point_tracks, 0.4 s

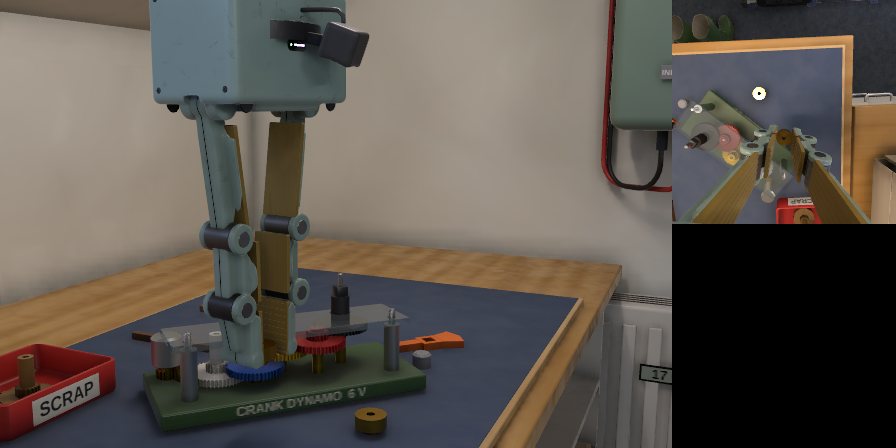R -57 76 552, 1 99 16, -60 13 -79, 23. Camera 259, 0 -99 -16
0: (254.3, 163.7, 0.533)
1: (277.3, 318.5, 0.569)
2: (237.5, 332.7, 0.535)

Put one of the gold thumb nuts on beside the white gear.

0: (202.1, 123.1, 0.552)
1: (212.1, 275.7, 0.588)
2: (200.7, 286.4, 0.554)
